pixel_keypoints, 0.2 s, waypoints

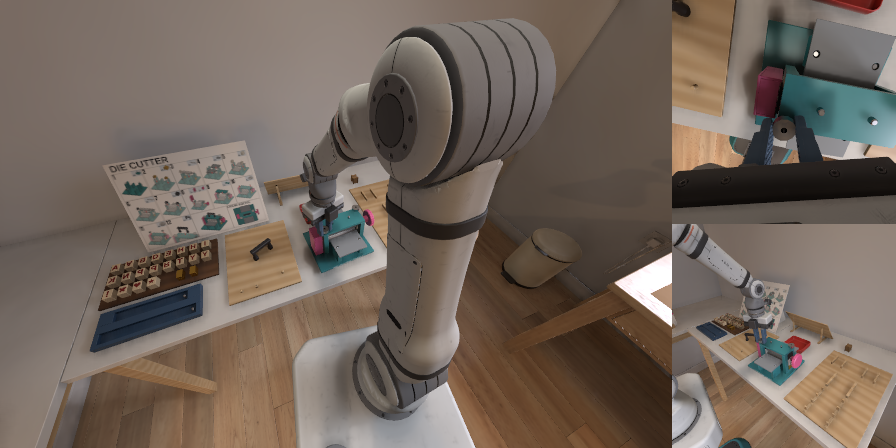R -35 16 686, 0 66 75, 75 -49 44, 23. Base. Camera 657, 0 -66 -75

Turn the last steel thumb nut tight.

R486463500480513495495499505
